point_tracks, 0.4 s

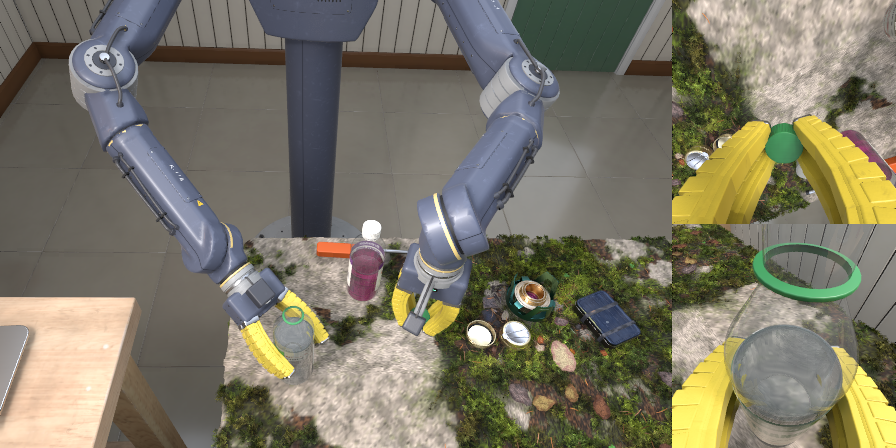R -53 220 802, 65 76 -3, -66 55 -51, 59. L 135 154 791, -5 65 76, -94 -28 18, 18. Camera 1651, 5 -65 -76
0: (256.3, 300.3, 0.805)
1: (319.3, 339.8, 0.822)
2: (286.0, 372.6, 0.781)
10: (432.9, 276.0, 0.700)
11: (406.6, 314.0, 0.794)
12: (429.3, 321.4, 0.787)

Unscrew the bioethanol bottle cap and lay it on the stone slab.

0: (255.1, 304.4, 0.814)
1: (315.5, 345.4, 0.828)
2: (286.4, 374.0, 0.793)
10: (428.4, 309.6, 0.774)
11: (409.3, 342.4, 0.867)
12: (421.3, 346.4, 0.863)
